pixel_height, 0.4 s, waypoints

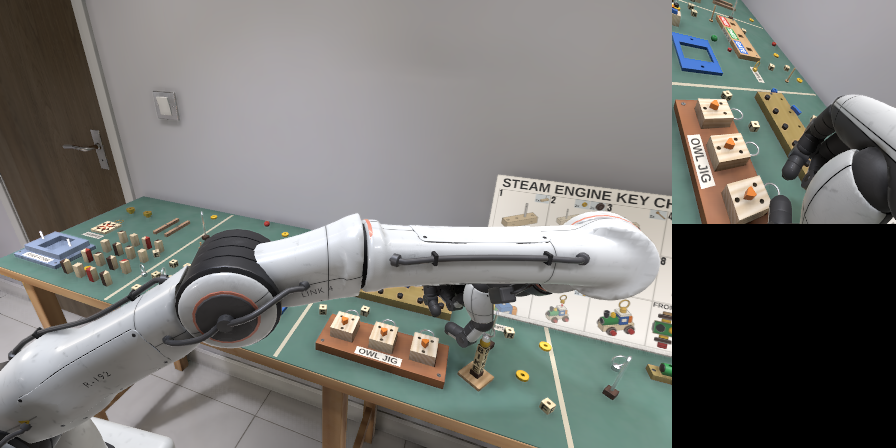R 197 440 479, -15 98 9, -39 -14 91, 9, tips 24 45 154, 25 88 156, 9 62 105, -14 57 93, -30 56 84. Camera 530, 1 45 89, 100 -2 0

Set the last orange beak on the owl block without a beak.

R441316107498546497499t500499500i500500500m500500500r500500500l500500500
